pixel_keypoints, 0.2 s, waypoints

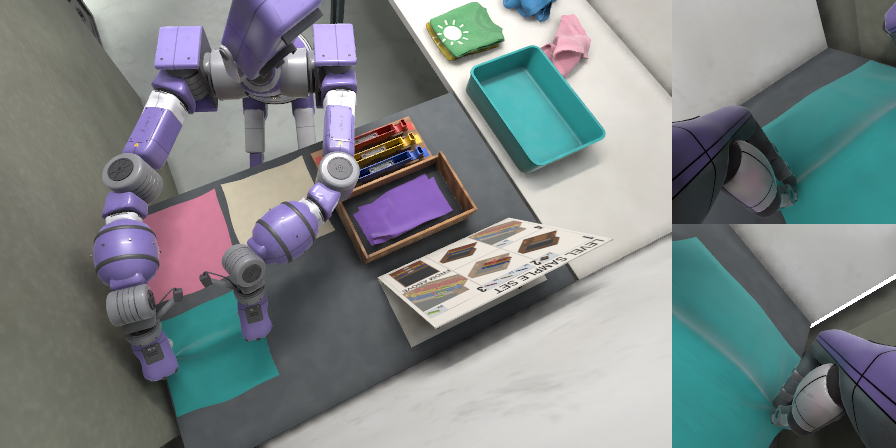R -389 321 827, -27 41 87, 42 87 -28, 0, tips 14 37 125, 17 50 125, 7 45 63, -10 43 55. L -205 249 861, -17 35 92, -28 -91 29, 0, tips 14 -35 124, 18 -47 124, 6 -45 62, -10 -43 55. Base. Camera 933, 4 -32 -95

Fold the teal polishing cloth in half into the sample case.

R325696494t504524491i505477488m500500501r500500500 L413645501413633507419669494t500528501i497460502m500503510r500503510 B500500500
